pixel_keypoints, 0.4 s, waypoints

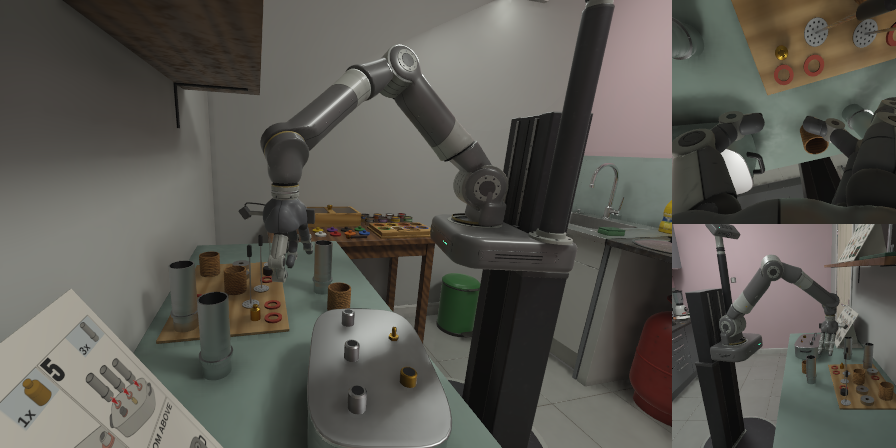R -115 110 723, -3 96 28, 11 -27 96, 48, tips 0 -37 158, 30 122 159, 0 34 160, -30 122 159. Base. Camera 419, 4 -97 -24

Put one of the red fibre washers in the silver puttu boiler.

R435544535428625536447603534t500499501i500503497m500500500r500503497
